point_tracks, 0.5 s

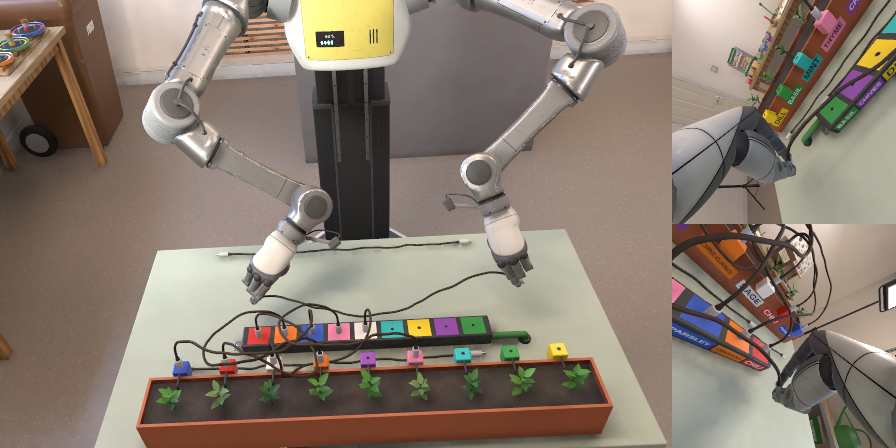R -169 156 1255, -41 69 60, -43 43 -79, 1, tips 16 38 134, 17 62 135, 7 49 67, -11 47 60. L 372 109 1202, 47 68 57, -1 -64 77, 0, tips 16 -38 135, 18 -61 137, 7 -49 68, -11 -47 60. Base. Camera 995, -6 -76 -65
0: (276.6, 258.9, 1.184)
1: (259.6, 292.5, 1.264)
2: (254.3, 297.7, 1.247)
3: (0.016, 0.038, 0.134)
4: (0.017, 0.062, 0.135)
5: (0.007, 0.049, 0.067)
6: (-0.011, 0.047, 0.060)
10: (496.8, 237.3, 1.133)
11: (513.6, 272.4, 1.209)
12: (515.9, 279.3, 1.194)
13: (0.016, -0.038, 0.135)
14: (0.018, -0.061, 0.137)
15: (0.007, -0.049, 0.068)
16: (-0.011, -0.047, 0.060)
base: (0.000, 0.000, 0.000)

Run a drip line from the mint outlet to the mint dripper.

0: (285.6, 246.3, 1.162)
1: (283.4, 289.3, 1.236)
2: (276.9, 293.5, 1.222)
3: (0.017, 0.050, 0.130)
4: (0.019, 0.050, 0.130)
10: (524.3, 232.1, 1.072)
11: (519.7, 274.0, 1.156)
12: (522.3, 281.2, 1.141)
13: (0.019, -0.072, 0.120)
14: (0.024, -0.026, 0.120)
16: (-0.011, -0.046, 0.060)
